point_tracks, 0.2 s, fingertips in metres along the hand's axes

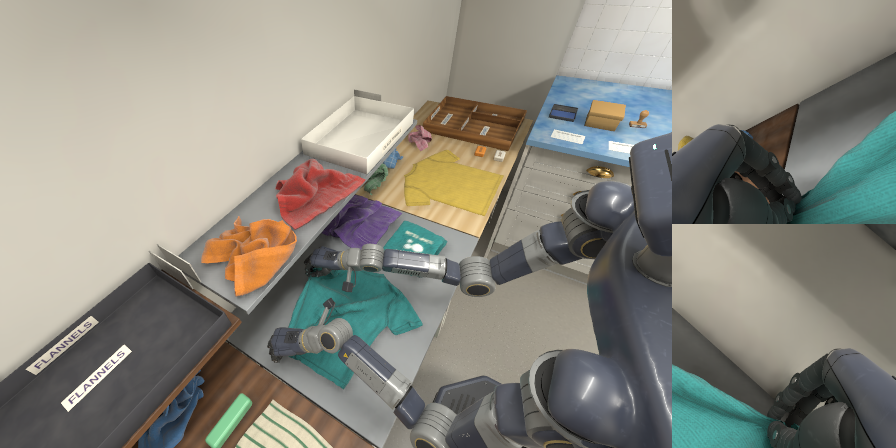R -77 164 1095, -37 53 76, -87 -48 -9, 0, tips 17 44 122, 22 56 126, 4 53 124, -12 50 122, -27 53 109. L -155 363 971, -23 64 73, 96 29 5, 0, tips 13 -47 122, 21 -51 124, 4 -55 125, -12 -49 122, -27 -51 109. Base. Camera 978, -8 -70 -71
0: (324.3, 256.0, 1.003)
1: (314.4, 273.9, 1.096)
2: (309.1, 271.1, 1.094)
3 thumb: (0.017, 0.044, 0.122)
4 index: (0.022, 0.056, 0.126)
5 middle: (0.004, 0.053, 0.124)
6 ring: (-0.012, 0.050, 0.122)
7 little: (-0.027, 0.053, 0.109)
10: (287.4, 330.2, 0.883)
11: (285.7, 347.6, 0.972)
12: (279.1, 345.8, 0.971)
13 thumb: (0.013, -0.047, 0.122)
14 index: (0.021, -0.051, 0.124)
15 middle: (0.004, -0.055, 0.125)
16 ring: (-0.012, -0.049, 0.122)
17 little: (-0.027, -0.051, 0.109)
base: (0.000, 0.000, 0.000)

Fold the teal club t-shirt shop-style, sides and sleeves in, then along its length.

0: (321.4, 257.6, 1.019)
1: (312.0, 275.0, 1.112)
2: (306.8, 272.2, 1.110)
3 thumb: (0.017, 0.056, 0.117)
4 index: (0.021, 0.046, 0.121)
5 middle: (0.004, 0.052, 0.123)
10: (285.5, 329.0, 0.887)
11: (283.7, 346.4, 0.975)
12: (277.1, 344.4, 0.974)
13 thumb: (0.017, -0.057, 0.118)
14 index: (0.020, -0.045, 0.122)
15 middle: (0.004, -0.050, 0.123)
